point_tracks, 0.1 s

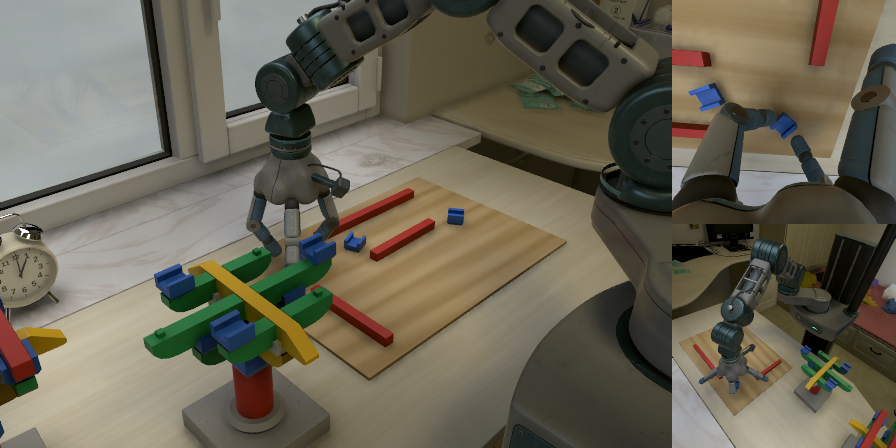R -66 34 986, -1 86 50, -100 2 -6, 35, tips 0 -27 157, 124 0 138, 0 27 158, -124 0 138. Base. Camera 568, 1 -86 -51
0: (290.5, 175.2, 0.926)
1: (310.1, 244.2, 0.987)
2: (274.7, 245.0, 0.984)
3: (0.000, -0.027, 0.157)
4: (0.124, 0.000, 0.138)
5: (0.000, 0.027, 0.158)
6: (-0.124, 0.000, 0.138)
base: (0.000, 0.000, 0.000)

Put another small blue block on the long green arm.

0: (290.8, 181.4, 0.931)
1: (307.9, 249.7, 0.992)
2: (277.2, 250.4, 0.990)
3: (0.000, -0.022, 0.157)
5: (0.000, 0.021, 0.157)
